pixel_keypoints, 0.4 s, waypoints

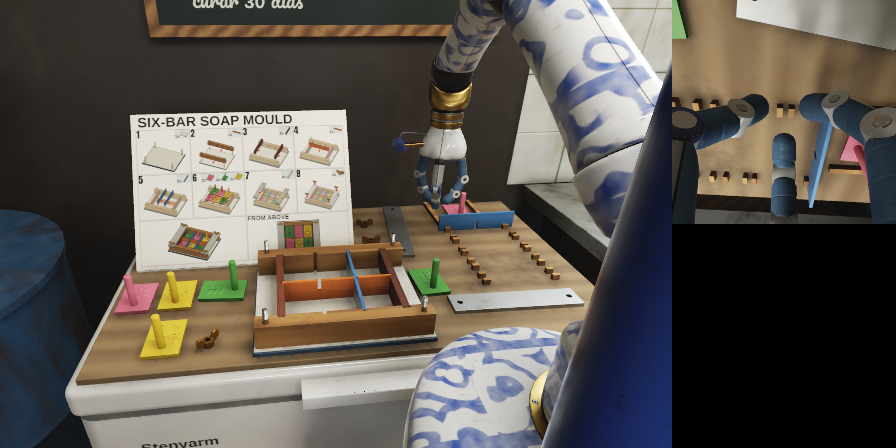R 206 -52 900, -1 90 45, 33 -42 85, 26, tips 0 -21 147, 18 10 146, -18 11 146. Base. Camera 1336, 1 -89 -46

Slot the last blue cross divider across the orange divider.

R630372566626458568620447561t500500500i500500500m500500500 B500501500
